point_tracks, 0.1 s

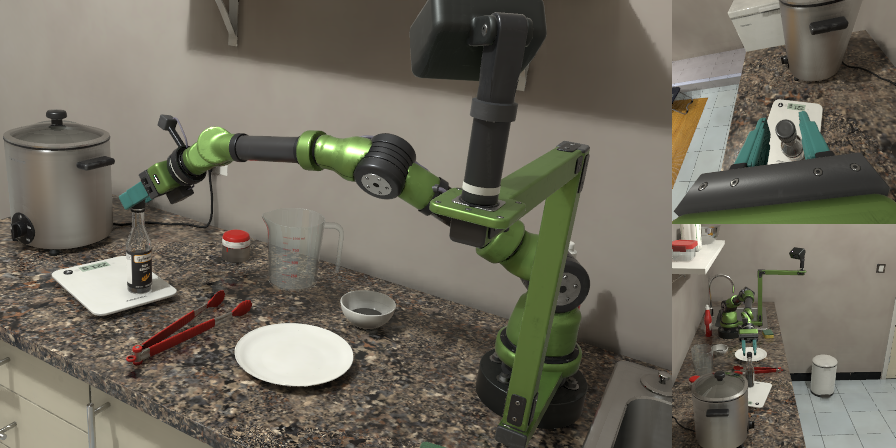R -365 -50 1253, -77 36 53, 45 -27 85, 42. Camera 625, 8 -93 -35
0: (178.9, 169.5, 1.190)
1: (124.7, 200.0, 1.227)
2: (148.1, 192.1, 1.280)

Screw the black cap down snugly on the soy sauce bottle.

0: (183.6, 168.1, 1.202)
1: (126.4, 200.6, 1.225)
2: (145.6, 191.4, 1.280)
